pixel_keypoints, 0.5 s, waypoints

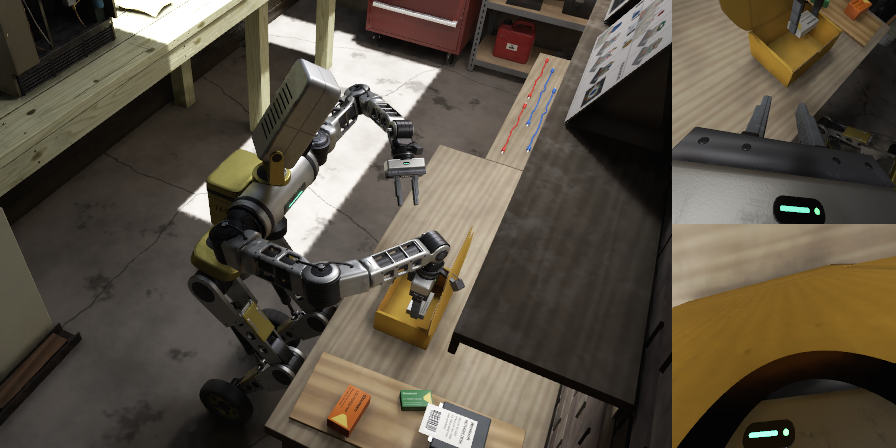R 222 203 1633, -5 71 70, -44 61 -66, 83. L 207 -65 1793, 9 99 -9, -99 7 -15, 35. Base. Camera 1347, 5 -72 -70

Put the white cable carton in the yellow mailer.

R587589523587614520574651524 L566404500 B500500500
